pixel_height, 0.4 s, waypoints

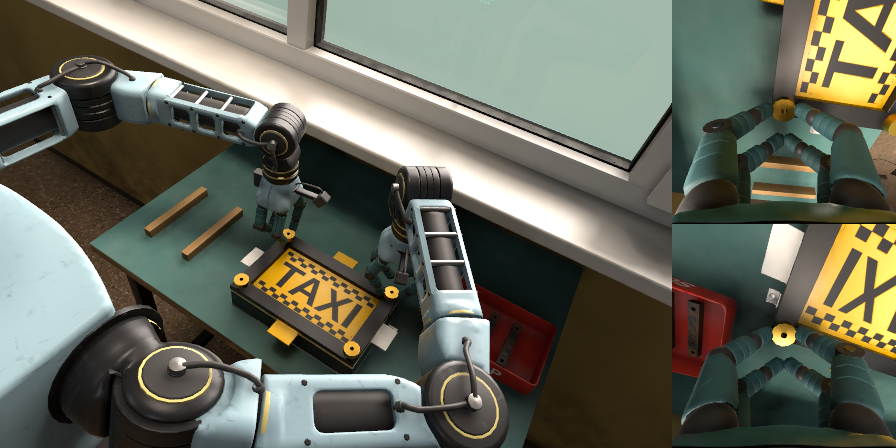R 165 653 500, 0 100 0, -98 0 20, 20, tips 19 -18 131, 19 18 131, -19 7 127, -19 -7 127. L -42 652 610, 0 100 0, -41 0 -91, 20, tips 18 18 131, 19 -18 131, -19 -6 127, -19 6 127. Base. Camera 731, 7 72 69, 100 -10 0

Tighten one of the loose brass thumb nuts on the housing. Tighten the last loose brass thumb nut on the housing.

R401288078499619500485t500509497i500489496m500502500r500499501 L286225079501619500484t500490497i500515495m500503499r500497499 B500500500
